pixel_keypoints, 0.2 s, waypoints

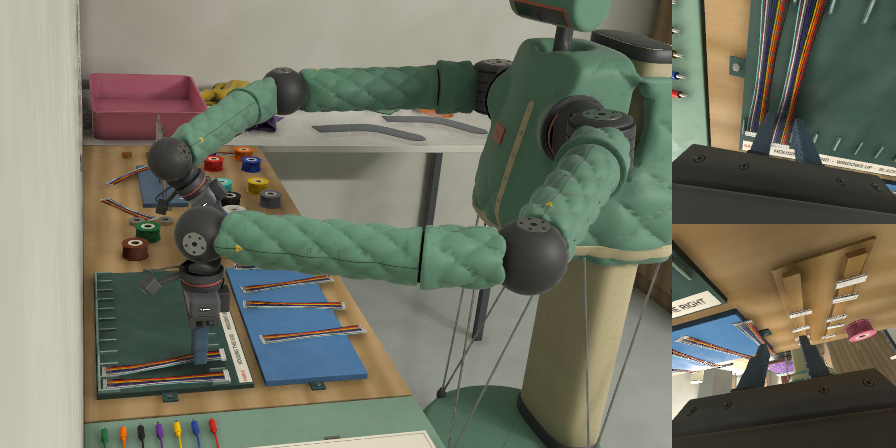R -216 16 1781, 56 70 44, -23 -39 89, 43. L -224 208 1385, -9 93 37, -26 -38 89, 26. Base. Camera 1545, 9 -92 -37

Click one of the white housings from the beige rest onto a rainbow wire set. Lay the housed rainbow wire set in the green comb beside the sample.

R349452516392511515390495514 L365594502362683499365699505 B500500500
